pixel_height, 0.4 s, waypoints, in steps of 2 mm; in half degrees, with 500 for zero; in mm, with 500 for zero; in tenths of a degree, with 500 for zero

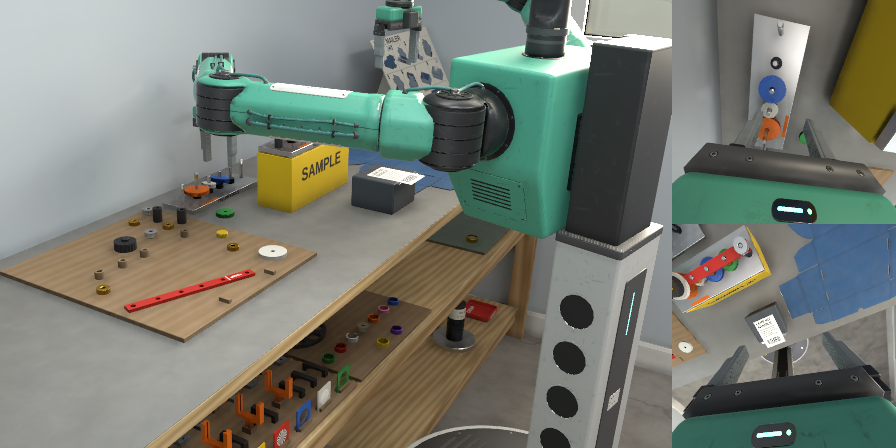R 149 311 1778, 0 100 0, 69 0 72, 110. L -256 536 1699, 1 100 0, 87 -1 -49, 60. Base. Camera 1496, 1 38 93, 100 -3 0

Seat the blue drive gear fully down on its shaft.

R396059592500500500500 L217163467500500501500 B500500500
